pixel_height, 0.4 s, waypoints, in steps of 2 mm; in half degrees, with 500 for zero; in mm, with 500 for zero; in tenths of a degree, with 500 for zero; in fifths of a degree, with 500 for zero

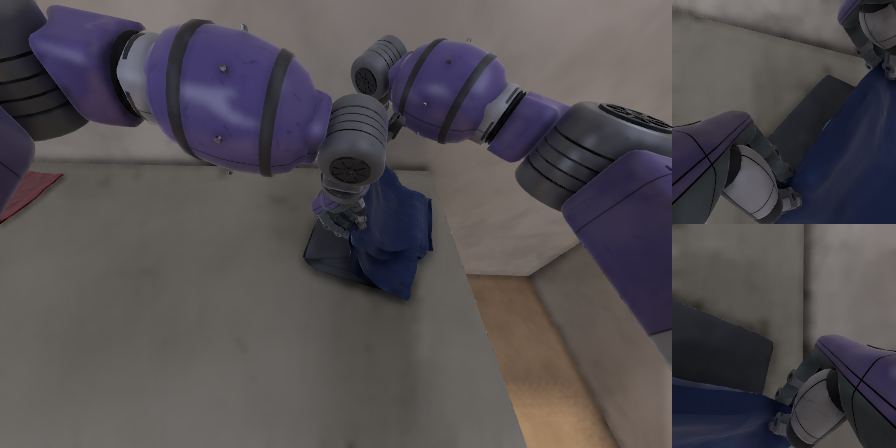R 81 341 462, 48 88 0, -70 38 61, 1, tips 14 32 123, 21 48 125, 5 49 127, -12 47 122. L 36 342 272, 44 90 -5, 73 -39 -56, 2, tips 17 -32 124, 21 -50 125, 4 -48 125, -13 -47 121. Base. Head 0 52. Camera 1262, 0 78 62, 100 0 0

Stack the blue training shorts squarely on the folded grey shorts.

R346175435499500495499t506538481i497476487m501486492r500500499 L328233434499499495499t504460479i497526486m501512493r500500500 B500500500
